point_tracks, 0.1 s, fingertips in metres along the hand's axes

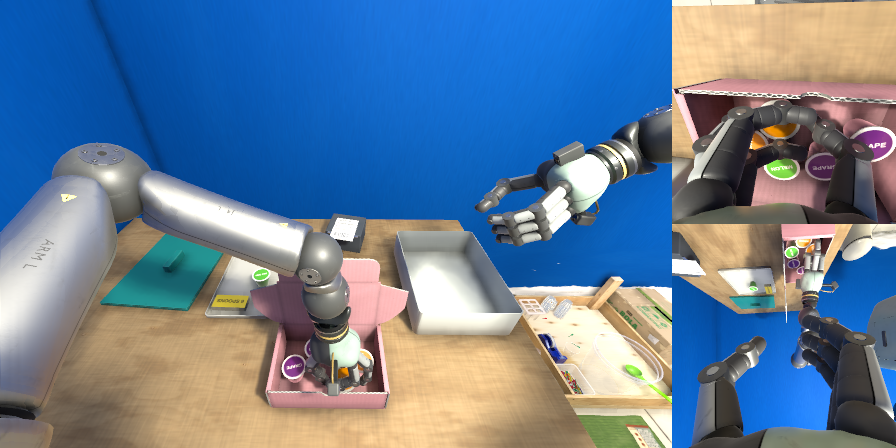R 261 -14 446, -82 46 34, 0 60 -80, 42, tips 0 -31 145, 23 29 147, 0 29 147, -23 29 147. L 10 313 549, 11 86 49, -99 6 13, 59, tips 0 34 144, 23 18 116, 0 -42 147, -23 19 115. Base. Camera 616, 0 -81 -59
0: (575.3, 176.5, 0.405)
1: (485.1, 204.2, 0.471)
2: (502.9, 225.9, 0.421)
3 thumb: (0.000, -0.031, 0.145)
4 index: (0.023, 0.029, 0.147)
5 middle: (0.000, 0.029, 0.147)
6 ring: (-0.023, 0.029, 0.147)
10: (333.1, 338.8, 0.490)
11: (321.0, 377.2, 0.554)
12: (359.6, 377.8, 0.544)
13 thumb: (0.000, 0.034, 0.144)
14 index: (0.023, 0.018, 0.116)
15 middle: (0.000, -0.042, 0.147)
16 ring: (-0.023, 0.019, 0.115)
base: (0.000, 0.000, 0.000)

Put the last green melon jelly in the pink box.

0: (575.2, 176.4, 0.405)
1: (484.9, 204.2, 0.471)
2: (502.9, 225.9, 0.421)
4 index: (0.023, 0.029, 0.146)
5 middle: (0.000, 0.029, 0.146)
6 ring: (-0.023, 0.029, 0.146)
10: (333.1, 335.9, 0.484)
11: (320.8, 375.1, 0.548)
12: (360.0, 375.6, 0.538)
14 index: (0.023, 0.019, 0.116)
15 middle: (0.000, -0.043, 0.146)
16 ring: (-0.023, 0.019, 0.116)
